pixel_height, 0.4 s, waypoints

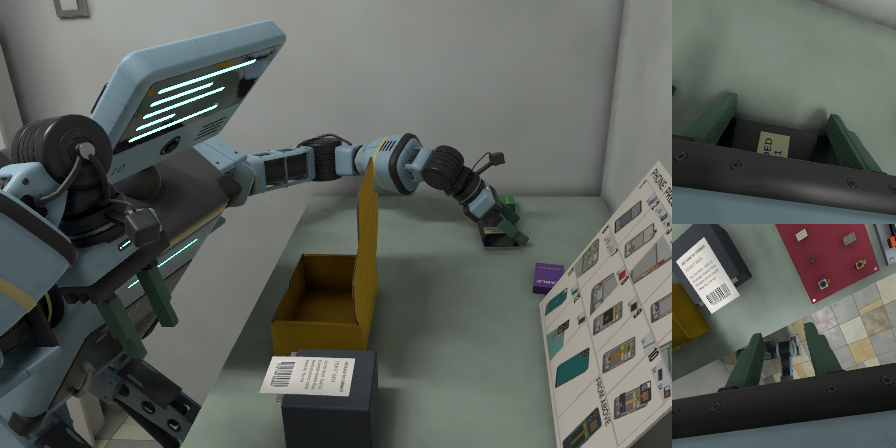R -223 361 556, 23 97 -1, -41 9 -91, 44. L 351 558 1183, 75 66 -8, -10 -1 -99, 98. Base. Camera 577, -3 41 91, 100 6 0

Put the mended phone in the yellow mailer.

R150330215 L486229017500500501500 B500500500
